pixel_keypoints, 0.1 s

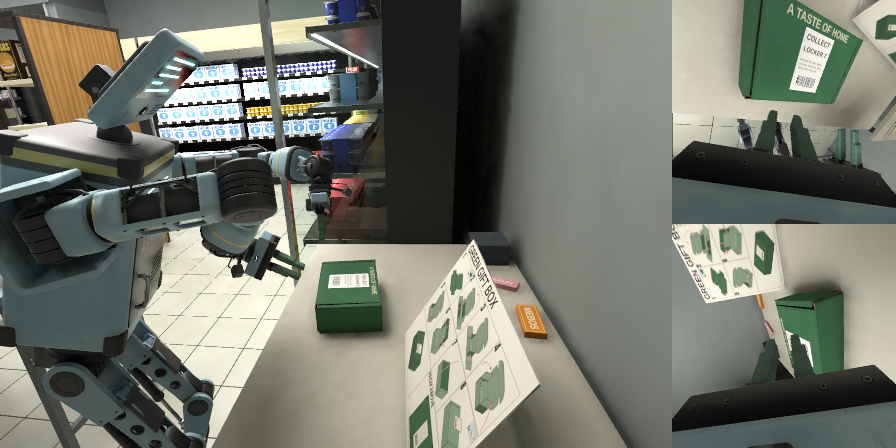R -97 119 932, 90 41 12, -43 84 34, 20. L -41 35 1107, 5 99 -10, -5 -9 -99, 20. Base. Camera 604, -7 -93 -35

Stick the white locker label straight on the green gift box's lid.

done
